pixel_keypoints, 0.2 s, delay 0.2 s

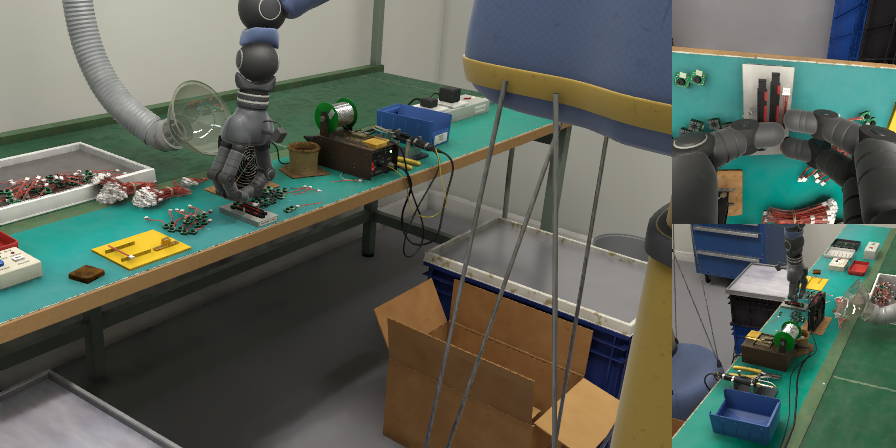R -183 -48 1526, -15 95 26, -63 11 -77, 0, tips 0 -11 159, 15 9 159, -15 8 160. Camera 574, 4 -93 -37

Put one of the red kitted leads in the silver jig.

R421372512417462513408463510t500502499i500499499m500497498
